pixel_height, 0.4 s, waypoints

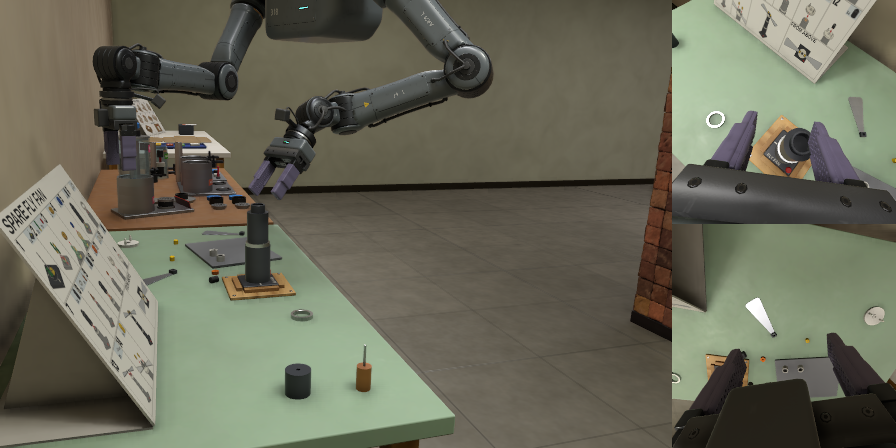R -465 178 1281, 0 100 0, -61 0 79, 94. L -137 216 1205, -44 72 -53, -76 2 65, 59. Base. Camera 438, 1 23 97, 100 -3 0

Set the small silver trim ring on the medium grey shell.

R119161259 L280200209512453493500 B500500500
